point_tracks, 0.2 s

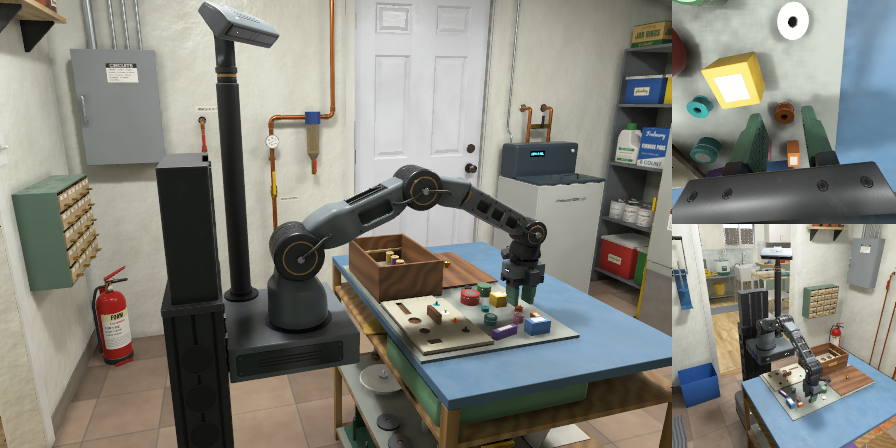R 491 200 1216, 0 97 26, 96 -7 26, 37. Base. Camera 561, -1 -96 -26
0: (523.4, 255.2, 1.185)
1: (509.6, 299.0, 1.208)
2: (527.8, 296.5, 1.223)
base: (0.000, 0.000, 0.000)

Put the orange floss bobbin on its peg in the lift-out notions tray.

0: (523.2, 256.7, 1.186)
1: (509.5, 300.5, 1.210)
2: (527.7, 297.9, 1.224)
